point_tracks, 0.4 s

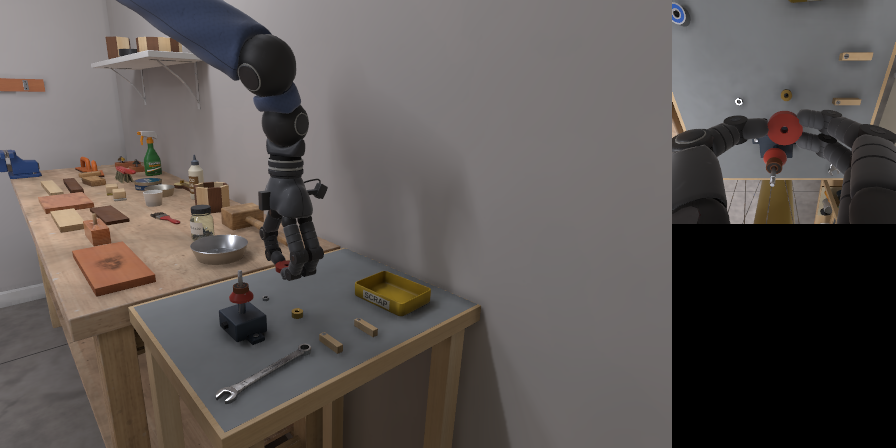R -89 86 773, -2 96 29, 58 25 -78, 31, tips 0 -29 158, 15 24 160, -15 25 160. Base. Camera 405, 1 -96 -29
0: (285.3, 206.3, 0.738)
1: (279.4, 265.5, 0.793)
2: (293.0, 274.8, 0.753)
3: (0.000, -0.029, 0.158)
4: (0.015, 0.024, 0.160)
5: (-0.015, 0.025, 0.160)
base: (0.000, 0.000, 0.000)

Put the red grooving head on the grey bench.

0: (295.1, 239.4, 0.764)
1: (291.0, 295.8, 0.813)
2: (300.8, 303.3, 0.785)
3: (0.000, -0.022, 0.155)
4: (0.015, 0.018, 0.158)
5: (-0.015, 0.019, 0.158)
